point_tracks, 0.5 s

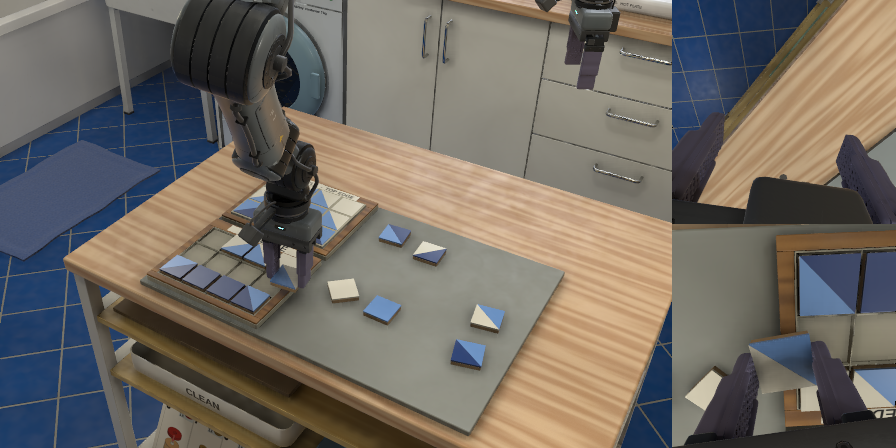R -76 78 1228, -2 80 60, -92 -26 30, 44. L 442 -280 1395, 0 81 59, -4 59 -81, 94. Base. Camera 849, 0 -81 -59
0: (286.6, 211.0, 1.155)
1: (305.8, 277.3, 1.218)
2: (269.7, 266.1, 1.238)
10: (591.6, 4.2, 1.325)
11: (585.6, 82.6, 1.349)
12: (571.9, 55.8, 1.441)
base: (0.000, 0.000, 0.000)

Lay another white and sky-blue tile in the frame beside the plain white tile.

0: (262.7, 206.3, 1.173)
1: (282.0, 273.5, 1.231)
2: (252.3, 261.2, 1.256)
10: (591.6, 4.3, 1.325)
11: (585.7, 82.7, 1.349)
12: (572.0, 55.8, 1.441)
